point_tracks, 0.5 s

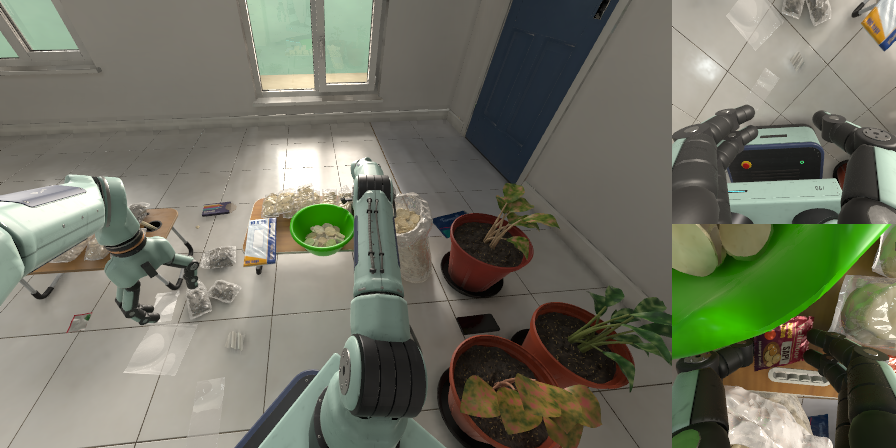R 103 -5 1208, 0 72 70, -11 -69 71, 54, tips 0 -38 176, 15 39 177, -15 38 177. L -383 168 616, 0 72 69, 64 -53 56, 75, tips 0 50 177, 15 -48 178, -15 -48 178. Camera 1098, 0 -72 -69
0: (359.5, 201.5, 1.125)
1: (359.2, 227.7, 1.182)
2: (356.4, 216.4, 1.235)
3: (0.000, -0.038, 0.176)
4: (0.015, 0.039, 0.177)
5: (-0.015, 0.038, 0.177)
10: (144.0, 263.7, 0.533)
11: (189.0, 282.2, 0.642)
12: (148.6, 310.2, 0.589)
13: (0.000, 0.050, 0.177)
14: (0.015, -0.048, 0.178)
15: (-0.015, -0.048, 0.178)

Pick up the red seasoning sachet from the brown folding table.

0: (359.2, 200.3, 1.127)
1: (358.7, 225.6, 1.187)
2: (356.4, 216.4, 1.232)
3: (0.000, -0.031, 0.175)
4: (0.015, 0.032, 0.177)
5: (-0.015, 0.031, 0.177)
10: (144.0, 263.7, 0.533)
11: (189.2, 282.2, 0.642)
12: (148.6, 310.3, 0.590)
